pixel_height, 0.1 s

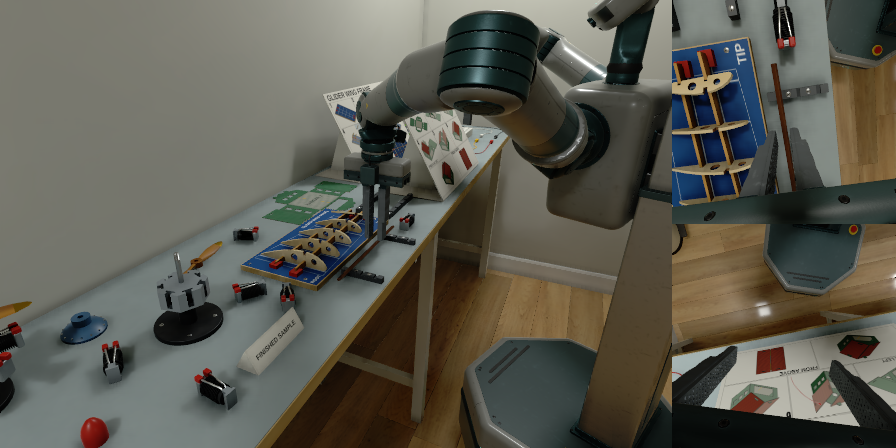R 436 245 1346, 0 100 0, -75 0 -66, 128. L 76 394 848, -1 100 1, 87 1 -49, 18. Base. Camera 433, -1 40 92, 100 2 0

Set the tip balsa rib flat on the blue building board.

R479116189500500500500 L370216073507522509500 B500500500
